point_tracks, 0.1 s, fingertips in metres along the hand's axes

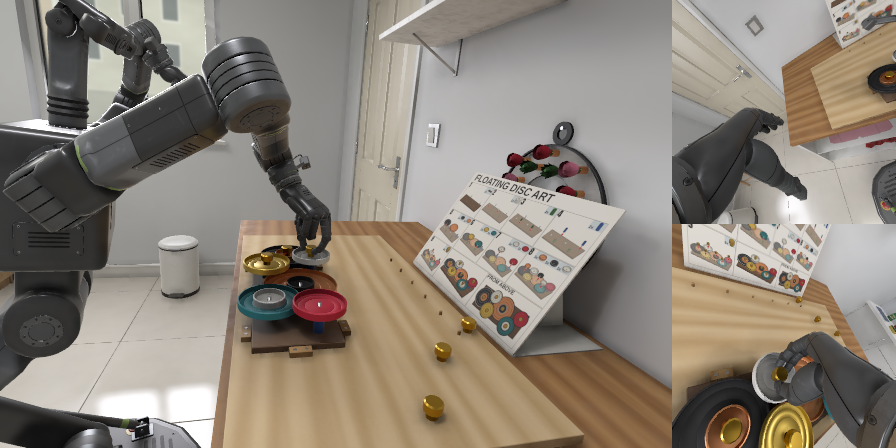R -55 49 807, -7 96 28, 86 20 -46, 17, tips 12 31 124, 24 63 125, 6 63 126, -10 43 56, -22 42 50. L -414 -297 1020, -7 96 27, -89 7 -46, 96, tips 15 12 123, 21 -106 124, 4 -106 125, -13 -107 122, -28 -104 102. Base. Camera 372, 7 -96 -27
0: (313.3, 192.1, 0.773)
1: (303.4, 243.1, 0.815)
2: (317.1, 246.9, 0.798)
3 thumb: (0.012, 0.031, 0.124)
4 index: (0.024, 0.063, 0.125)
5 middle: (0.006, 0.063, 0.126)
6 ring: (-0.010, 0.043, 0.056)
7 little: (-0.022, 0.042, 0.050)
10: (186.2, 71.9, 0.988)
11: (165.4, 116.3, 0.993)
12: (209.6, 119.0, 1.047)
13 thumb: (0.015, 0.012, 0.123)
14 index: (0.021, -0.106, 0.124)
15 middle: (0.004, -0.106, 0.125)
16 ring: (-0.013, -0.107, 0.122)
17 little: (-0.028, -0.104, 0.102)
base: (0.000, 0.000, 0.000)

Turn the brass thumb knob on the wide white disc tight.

0: (313.4, 192.0, 0.774)
1: (307.6, 243.5, 0.815)
2: (312.9, 246.4, 0.799)
3 thumb: (0.021, 0.061, 0.111)
4 index: (0.021, 0.047, 0.119)
5 middle: (0.005, 0.046, 0.118)
6 ring: (-0.010, 0.042, 0.056)
7 little: (-0.021, 0.041, 0.051)
10: (186.2, 71.9, 0.988)
11: (165.5, 116.2, 0.994)
12: (209.7, 118.9, 1.047)
